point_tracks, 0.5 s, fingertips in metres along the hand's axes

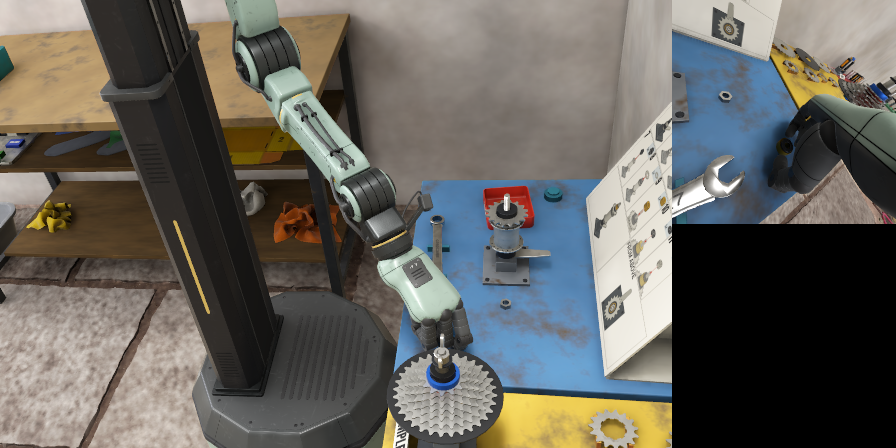R 166 183 1120, 16 79 59, 52 44 -73, 22, tips 22 28 129, 22 85 130, 8 52 89, -13 48 80. Base. Camera 1679, -14 -77 -62
0: (432.1, 281.6, 1.048)
1: (429.9, 329.3, 1.135)
2: (446.1, 343.8, 1.104)
3 thumb: (0.022, 0.028, 0.129)
4 index: (0.022, 0.085, 0.130)
5 middle: (0.008, 0.052, 0.089)
6 ring: (-0.013, 0.048, 0.080)
base: (0.000, 0.000, 0.000)

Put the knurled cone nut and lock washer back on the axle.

0: (432.2, 281.7, 1.048)
1: (431.7, 330.8, 1.132)
2: (444.5, 342.3, 1.108)
3 thumb: (0.022, 0.033, 0.129)
4 index: (0.023, 0.077, 0.130)
